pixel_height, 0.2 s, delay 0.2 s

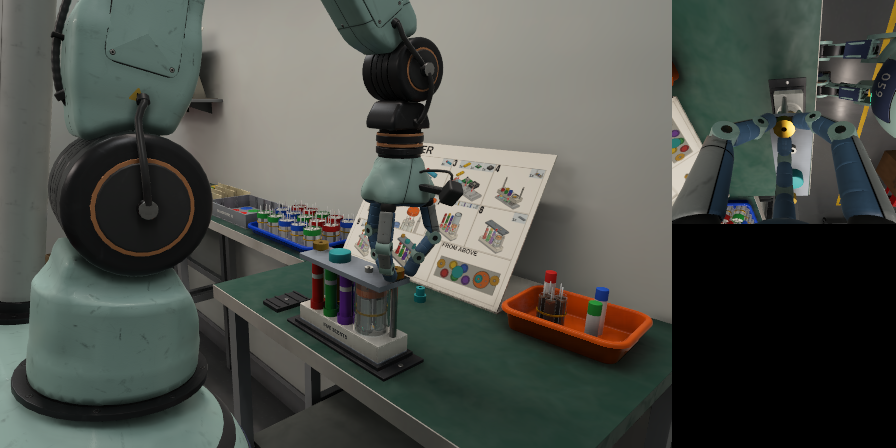R 81 218 611, 0 100 1, -100 0 -9, 23, tips 0 -19 147, 17 10 147, -17 10 148. Base. Camera 360, 0 25 97, 100 0 0

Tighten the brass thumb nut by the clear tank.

R394265142500603501483t500511495i488493494m514491492 B500500500
